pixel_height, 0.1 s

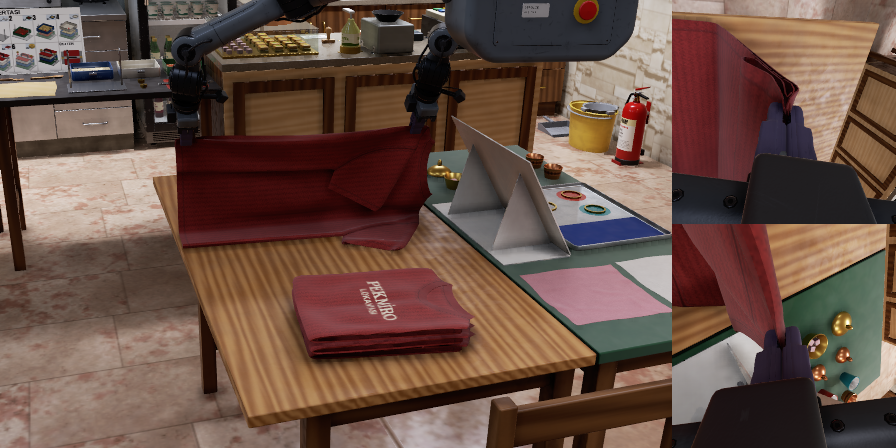R 225 628 2165, -13 85 51, -21 -53 82, 5. L -362 627 2017, -13 85 51, -21 -53 82, 4. Base. Camera 887, 1 39 92, 100 -2 0

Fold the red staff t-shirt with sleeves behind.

R415130252500500500502 L185142253500500500496
